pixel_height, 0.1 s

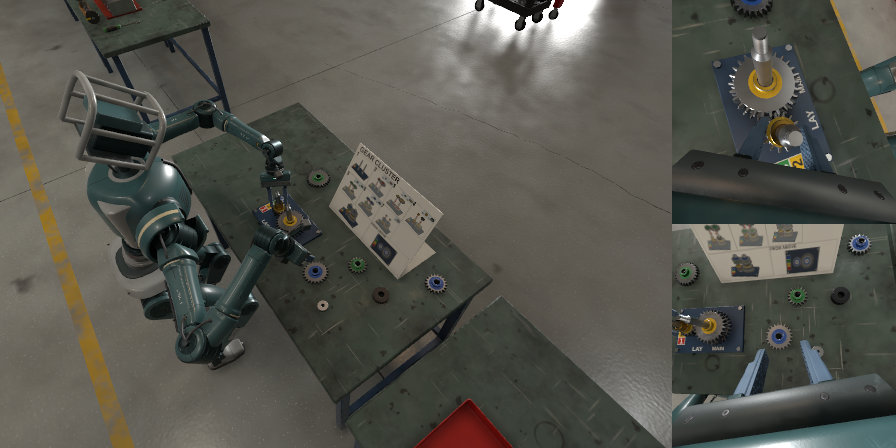R -103 973 623, 35 87 36, 72 0 -69, 45. L -228 1125 949, 4 87 -49, -100 0 -10, 43. Base. Camera 1213, -1 80 60, 100 1 0

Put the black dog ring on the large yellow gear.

R307254232500501500527 L277199098500499500500 B500500500
